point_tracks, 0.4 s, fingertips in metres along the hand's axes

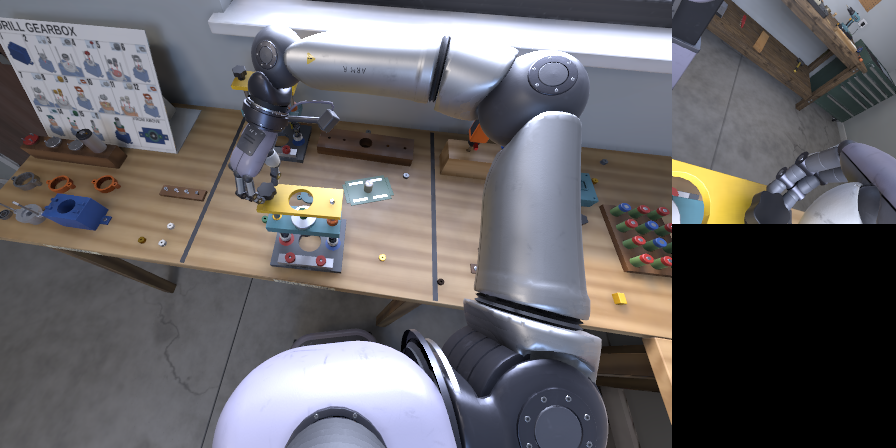R -122 -62 462, 2 44 90, -64 69 -33, 27, tips 12 20 104, 20 59 105, 5 58 105, -8 36 47. Base. Head -6 63. Camera 614, 0 -45 -89
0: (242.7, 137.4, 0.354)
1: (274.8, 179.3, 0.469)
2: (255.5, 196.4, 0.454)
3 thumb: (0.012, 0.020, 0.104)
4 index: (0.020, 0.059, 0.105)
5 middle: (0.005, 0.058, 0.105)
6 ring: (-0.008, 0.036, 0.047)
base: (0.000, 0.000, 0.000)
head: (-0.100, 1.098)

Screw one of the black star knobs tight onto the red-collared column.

0: (243.7, 136.5, 0.354)
1: (274.3, 185.8, 0.463)
2: (256.2, 189.3, 0.460)
3 thumb: (0.015, 0.033, 0.101)
4 index: (0.019, 0.053, 0.104)
5 middle: (0.005, 0.054, 0.104)
6 ring: (-0.009, 0.036, 0.047)
head: (-0.099, 1.096)
